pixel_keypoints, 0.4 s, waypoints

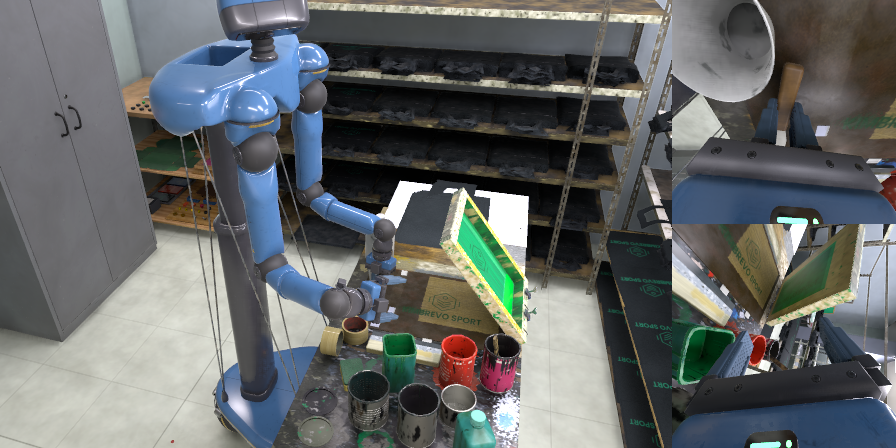R 163 202 1518, 74 2 67, 19 -97 -18, 94. L 148 223 1940, -6 91 42, 85 27 -46, 21. Base. Camera 1255, -2 -85 -53

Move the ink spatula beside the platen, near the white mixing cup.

R527613500 L544552503548601501533593505 B500500500
